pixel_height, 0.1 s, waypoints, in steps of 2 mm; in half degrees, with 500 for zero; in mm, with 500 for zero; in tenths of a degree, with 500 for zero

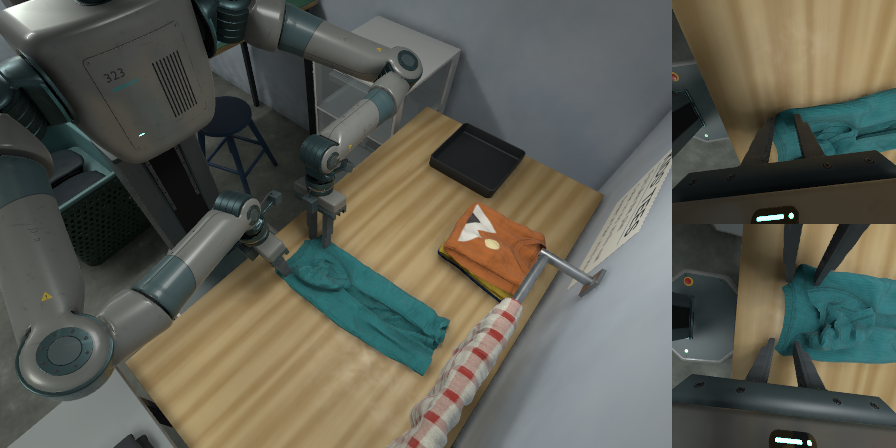R -143 811 440, 19 98 6, 73 -10 -67, 34. L -46 811 523, -4 98 -21, 75 -11 -65, 37. Base. Camera 1608, 0 82 57, 100 0 0

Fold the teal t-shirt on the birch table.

R280266397500500500503 L319239397499500498503 B500500500
